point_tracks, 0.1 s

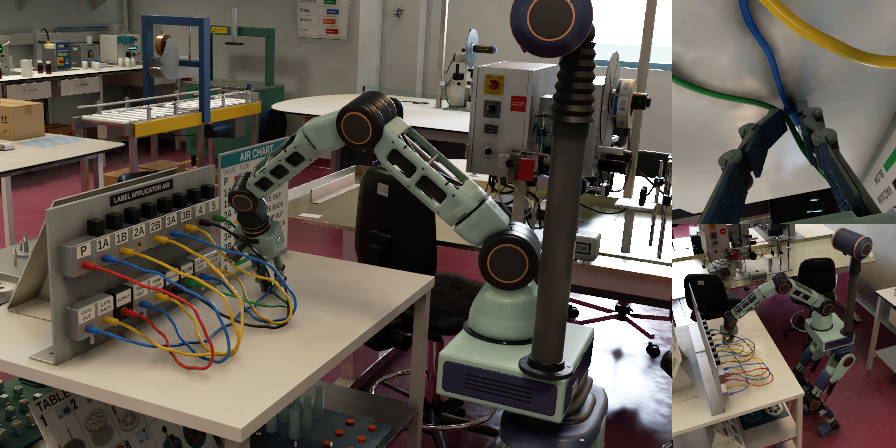R -149 140 1978, 14 74 66, -93 -13 34, 27. Base. Camera 678, 3 -97 -26
0: (260.8, 246.0, 1.898)
1: (280.1, 284.5, 1.970)
2: (261.8, 281.3, 1.986)
base: (0.000, 0.000, 0.000)

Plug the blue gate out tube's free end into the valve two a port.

0: (259.1, 239.0, 1.884)
1: (278.7, 278.1, 1.955)
2: (260.7, 275.1, 1.971)
